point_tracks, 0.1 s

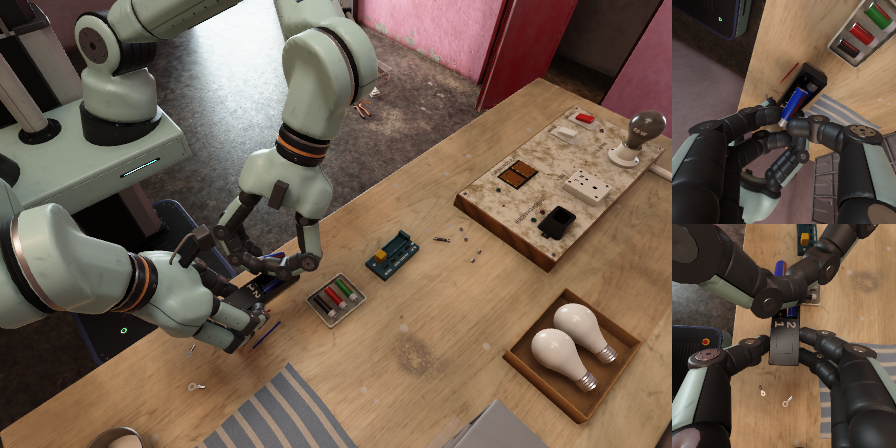R -141 115 567, 37 30 88, 65 59 -48, 31, tips 0 -27 176, 15 27 178, -15 26 177. L -109 59 550, -37 80 47, 91 41 2, 0, tips 0 14 158, 15 -12 161, -15 -1 157. Camera 625, 0 -62 -78
0: (175.7, 291.3, 0.461)
1: (227.5, 291.4, 0.579)
2: (246.3, 315.7, 0.555)
3: (0.000, -0.027, 0.176)
4: (0.015, 0.027, 0.178)
5: (-0.015, 0.026, 0.177)
10: (282.8, 193.6, 0.493)
11: (263.2, 268.5, 0.550)
12: (250.0, 262.6, 0.550)
13: (0.000, 0.014, 0.158)
14: (0.015, -0.012, 0.161)
15: (-0.015, -0.001, 0.157)

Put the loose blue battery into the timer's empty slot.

0: (175.6, 291.4, 0.461)
1: (230.1, 294.9, 0.575)
2: (243.4, 312.0, 0.558)
3: (0.000, 0.004, 0.162)
4: (0.015, 0.000, 0.168)
5: (-0.015, 0.001, 0.168)
10: (275.7, 202.1, 0.494)
11: (256.6, 276.2, 0.550)
12: (243.1, 270.2, 0.550)
13: (0.000, 0.006, 0.154)
14: (0.015, 0.000, 0.155)
15: (-0.015, -0.001, 0.156)
